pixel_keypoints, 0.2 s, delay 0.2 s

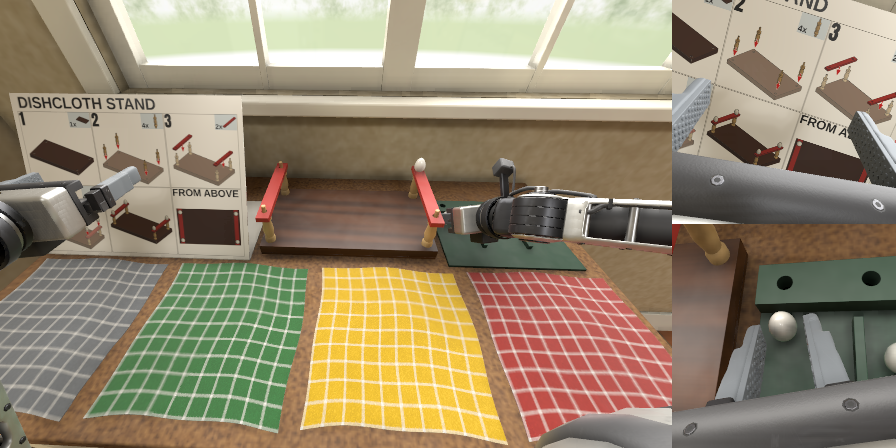R 253 -15 571, -13 -3 99, 99 -11 12, 31. L -337 -59 348, -13 -50 86, 99 -9 10, 110. Base. Head -18 42. Camera 406, 0 -74 -67

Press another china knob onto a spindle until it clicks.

R649489522601490518623487517 B500500500
